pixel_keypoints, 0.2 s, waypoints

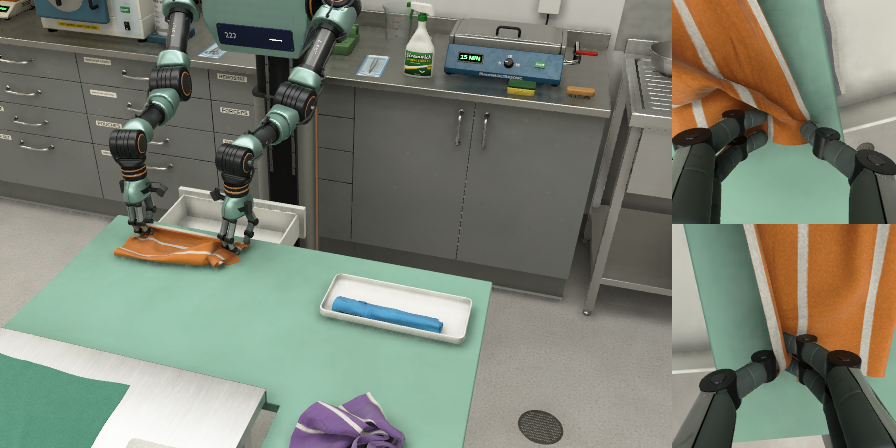R -484 13 1816, 6 88 48, -28 48 -83, 0, tips 0 -4 145, 12 1 146, -12 3 148. L -239 48 1776, -2 84 54, 60 -42 68, 29, tips 0 23 145, 12 -23 147, -12 -22 147. Base. Camera 1884, 1 -84 -55

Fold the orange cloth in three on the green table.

R302444500313503500309510500t500524485i500482489m500477487 L401468501410524500399535503t500495500i500505500m500505500
